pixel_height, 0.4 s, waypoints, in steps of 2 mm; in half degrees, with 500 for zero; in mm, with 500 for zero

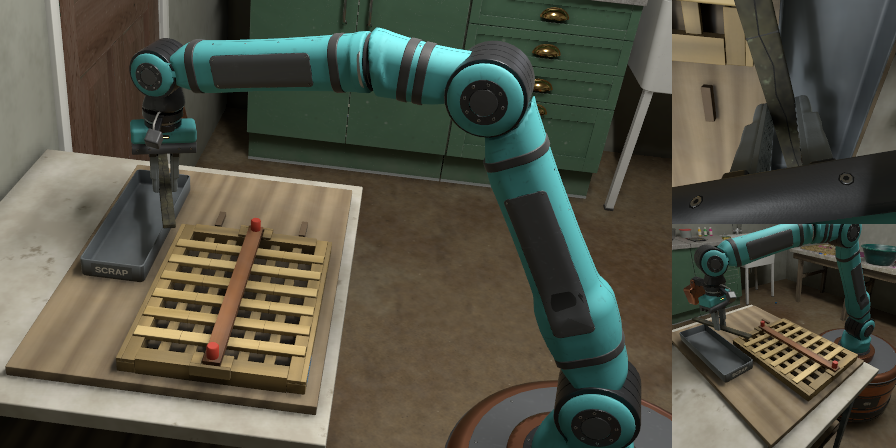R -249 757 1331, 0 100 0, -98 0 -22, 21. Camera 1621, 4 52 85, 100 -8 0

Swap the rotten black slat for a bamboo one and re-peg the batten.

R138196418500535500479
